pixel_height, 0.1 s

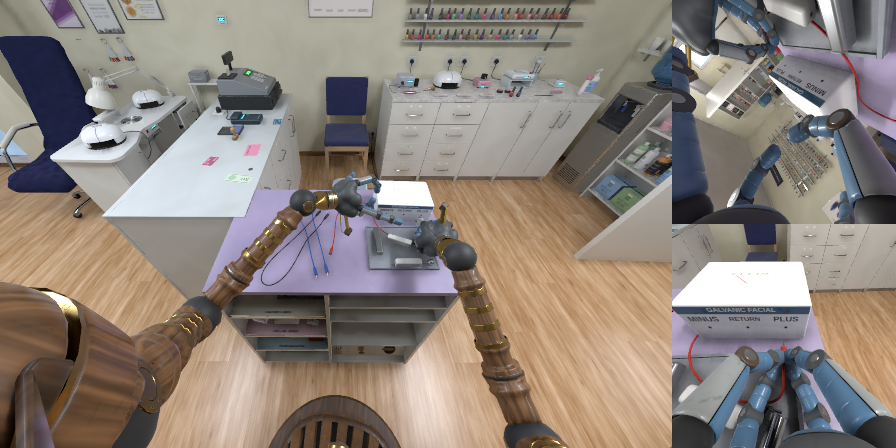R 334 656 607, 4 52 85, 69 61 -40, 3, tips 0 -10 177, 9 0 179, 1 13 179, -14 -2 180. L 145 538 655, 86 26 44, -23 97 -12, 21, tips 0 20 163, 146 0 157, 0 -20 163, -146 0 157. Base. Camera 701, 0 72 69, 100 0 0

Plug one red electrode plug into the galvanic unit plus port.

R423226046501500500497t500506497i488500493m499489494r513502493 L376194164500500500501t500500500i500500500m500501500r500500500 B500500500
